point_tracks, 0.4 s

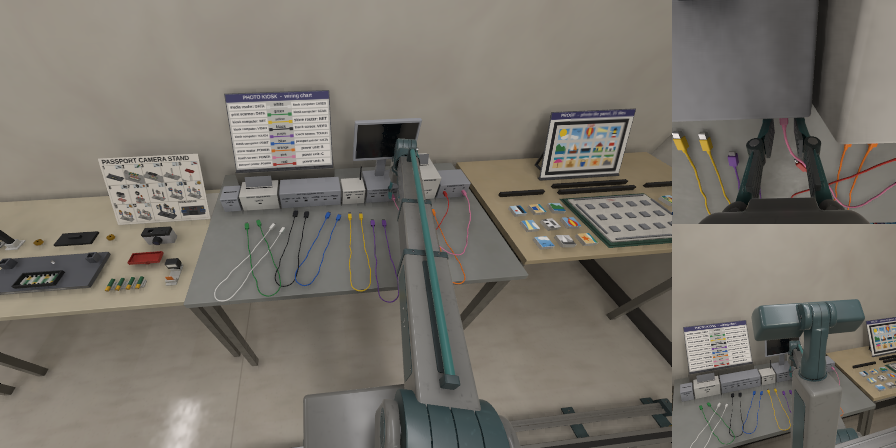R 255 -129 1137, -1 66 75, 100 -7 7, 26. Base. Camera 1659, 0 -68 -73
0: (398.8, 171.2, 1.046)
1: (388.4, 193.8, 1.135)
2: (398.7, 193.1, 1.138)
base: (0.000, 0.000, 0.000)

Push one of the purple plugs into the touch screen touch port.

0: (394.8, 179.5, 0.984)
1: (383.4, 202.4, 1.074)
2: (395.8, 202.0, 1.076)
